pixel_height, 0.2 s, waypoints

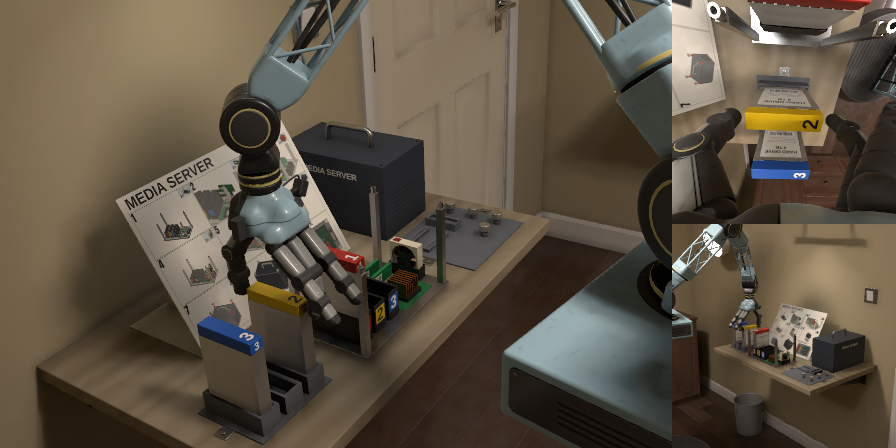R -139 636 1017, 1 100 -2, 82 -2 -57, 117, tips 0 -71 176, 30 124 157, 0 70 178, -30 124 157. Base. Camera 796, -4 46 89, 100 8 0

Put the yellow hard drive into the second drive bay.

R276292160500500500494t500504500i500499500m500496500r500501500
